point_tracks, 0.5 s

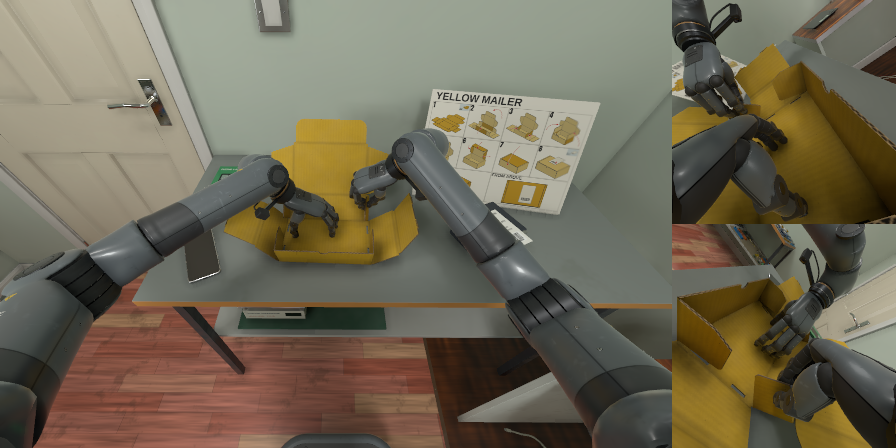R 78 -54 709, 0 46 89, -100 -3 1, 0, tips 17 36 122, 24 52 124, 6 51 123, -13 40 64. L -60 21 715, 1 68 74, -99 10 -8, 79, tips 17 1 123, 28 -95 125, 6 -95 124, -17 -95 121. Base. Head 0 47. Camera 555, 0 -68 -73
0: (369.7, 174.2, 0.603)
1: (368.1, 202.6, 0.709)
2: (360.5, 202.4, 0.709)
3: (0.017, 0.036, 0.122)
4: (0.024, 0.052, 0.124)
5: (0.006, 0.051, 0.123)
6: (-0.013, 0.040, 0.064)
10: (309.2, 197.2, 0.627)
11: (294.0, 232.7, 0.711)
12: (331.2, 228.9, 0.719)
13: (0.017, 0.001, 0.123)
14: (0.028, -0.095, 0.125)
15: (0.006, -0.095, 0.124)
16: (-0.017, -0.095, 0.121)
base: (0.000, 0.000, 0.000)
head: (0.000, 0.820)

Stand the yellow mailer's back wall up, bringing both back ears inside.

0: (370.5, 183.4, 0.592)
1: (368.8, 210.9, 0.699)
2: (360.9, 210.6, 0.699)
3: (0.018, 0.048, 0.118)
4: (0.023, 0.045, 0.121)
5: (0.006, 0.047, 0.121)
6: (-0.013, 0.040, 0.060)
10: (311.2, 200.1, 0.635)
11: (293.7, 235.1, 0.717)
12: (332.6, 231.9, 0.728)
14: (0.028, -0.094, 0.125)
15: (0.006, -0.105, 0.126)
